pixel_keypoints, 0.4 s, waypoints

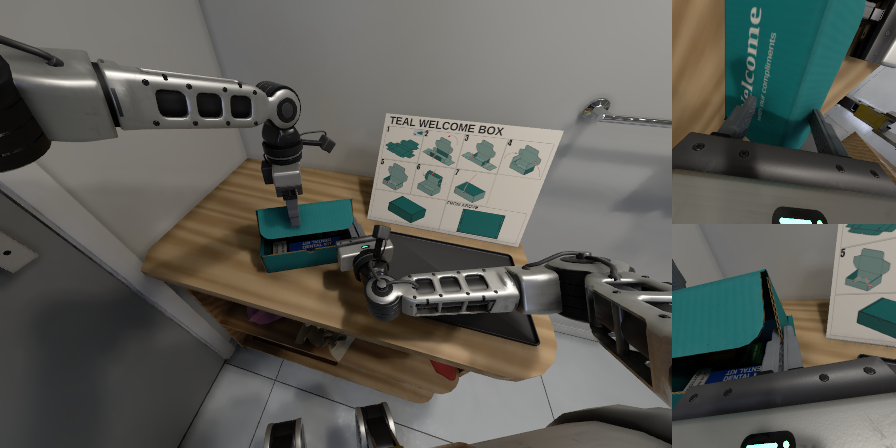R 39 -1 547, -21 -62 76, 98 -17 13, 2. L -93 -33 495, 1 73 68, 20 67 -72, 71. Base. Head -8 46. Camera 492, 0 -70 -72

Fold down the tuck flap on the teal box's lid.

R530552501511499501518498499 L449393518458491485456462492 B500500500 E499499
